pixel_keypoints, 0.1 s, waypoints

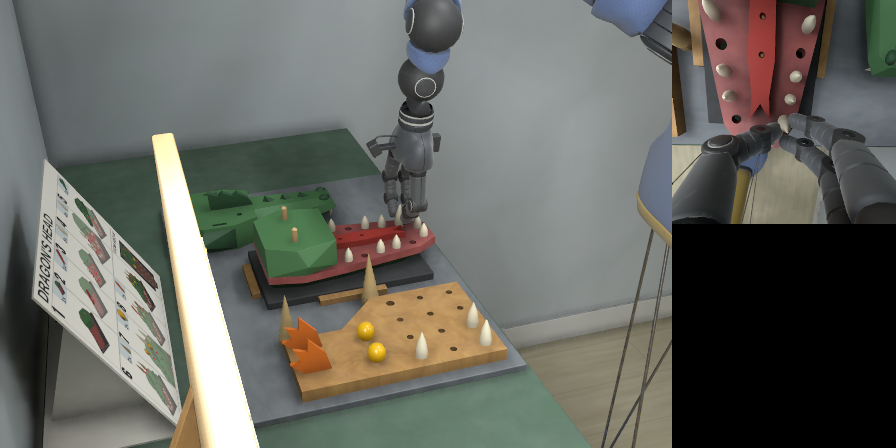R 126 -26 1502, -6 82 57, -29 -56 78, 0, tips 0 -13 176, 15 14 178, -15 4 175. Base. Camera 809, -3 -87 -49

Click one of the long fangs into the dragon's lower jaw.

R573398502569486502565477503t500507497i500489496m500500500 B500500500
